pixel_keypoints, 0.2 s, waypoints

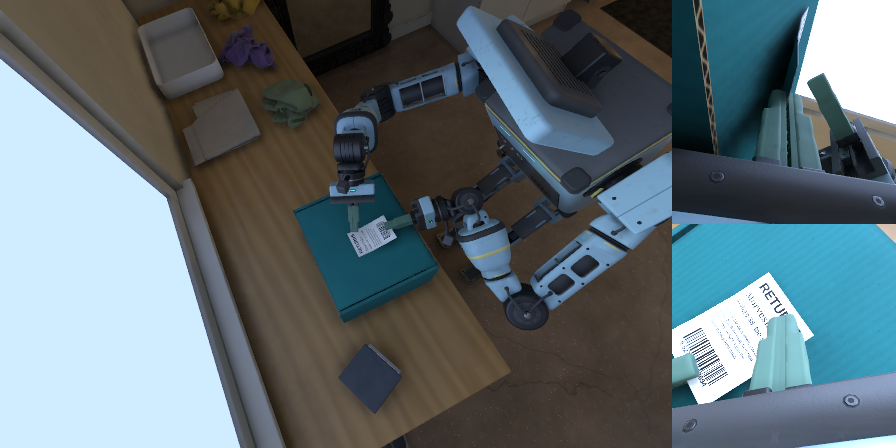R 49 8 859, 7 93 36, -100 5 8, 0. L 145 5 875, -92 32 21, -32 -35 -88, 0. Base. Camera 1755, -9 -41 -91

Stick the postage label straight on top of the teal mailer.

R517448508523513507515513508 L595480500 B500500500
